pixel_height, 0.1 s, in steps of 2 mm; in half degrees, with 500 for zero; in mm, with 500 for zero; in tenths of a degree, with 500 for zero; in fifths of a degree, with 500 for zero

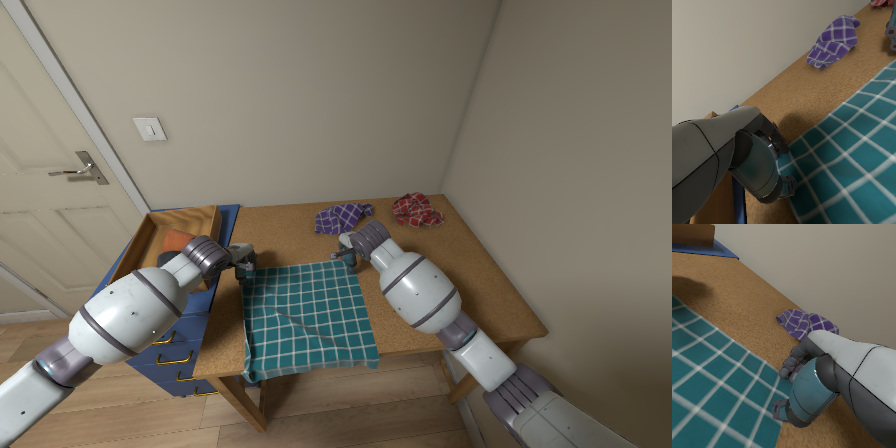R 43 685 573, 0 100 1, -23 -1 97, 40, tips 22 28 153, 30 88 154, 6 88 154. L -293 685 522, -1 100 1, -1 1 -100, 40, tips 21 -28 153, 30 -88 155, 5 -88 154. Base. Head -6 41. Camera 1507, 0 66 75, 100 0 0

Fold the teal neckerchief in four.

R347262410500500500499t500500500i500499500m500500500 L248274411500500500501t500500500i500500500m500500500 B500500500
